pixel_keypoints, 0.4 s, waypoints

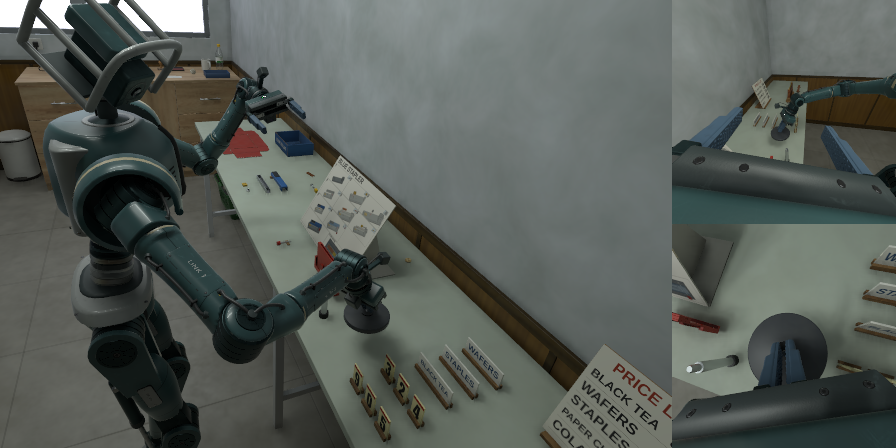R 82 209 1089, 24 57 78, 78 36 -51, 7. L -144 -279 1161, 55 60 -58, -83 42 -36, 110. Base. Camera 1658, 7 -86 -50

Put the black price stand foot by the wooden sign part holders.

R522622521528648518533653521 L427318500425358500467334500 B500500500
